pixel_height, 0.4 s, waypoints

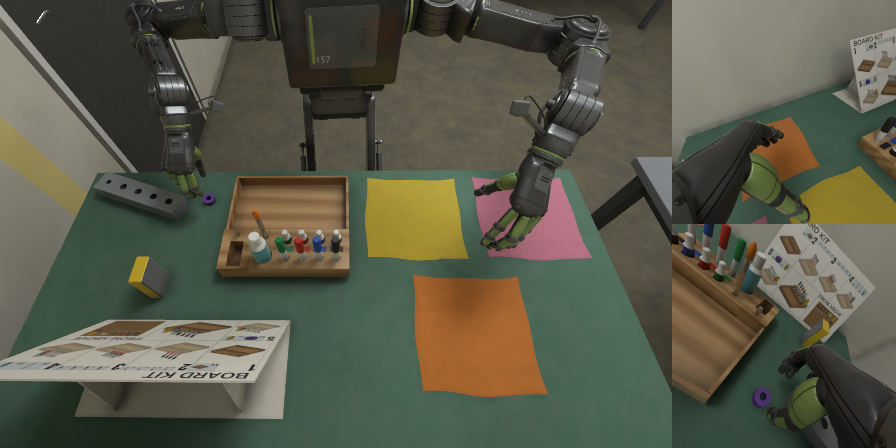R -372 678 537, 0 100 -3, 1 -3 -100, 51, tips 14 14 125, 24 80 125, 7 80 125, -10 40 66, -21 39 60. L 277 556 347, -46 89 3, 8 0 100, 96, tips 15 12 123, 21 -106 124, 4 -106 125, -13 -107 122, -28 -104 102. Base. Camera 760, -2 86 51, 100 2 0

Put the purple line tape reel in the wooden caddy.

R204190047500500500501t500500500i500500500m500500500r500500499l500500500 L483215204 B500500500
